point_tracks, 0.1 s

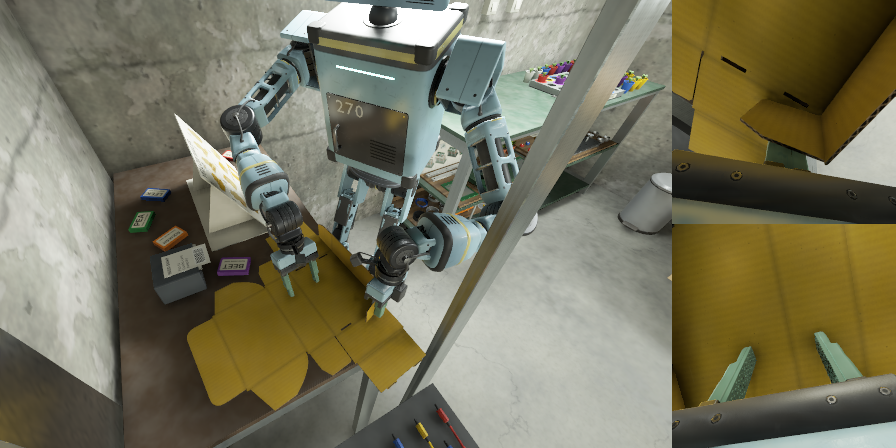R -90 165 839, 17 86 47, -81 40 -44, 70. L 109 219 770, -10 82 57, 63 -39 67, 0. Base. Camera 719, 2 -72 -69
0: (291.8, 247.1, 0.782)
1: (315.7, 275.5, 0.859)
2: (287.9, 291.3, 0.820)
10: (387.8, 275.5, 0.702)
11: (380.3, 307.6, 0.776)
12: (376.0, 312.2, 0.763)
base: (0.000, 0.000, 0.000)

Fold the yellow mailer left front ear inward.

0: (292.9, 250.3, 0.793)
1: (316.6, 277.5, 0.871)
2: (289.4, 293.6, 0.832)
10: (377.4, 270.1, 0.714)
11: (369.6, 298.8, 0.796)
12: (364.2, 302.5, 0.785)
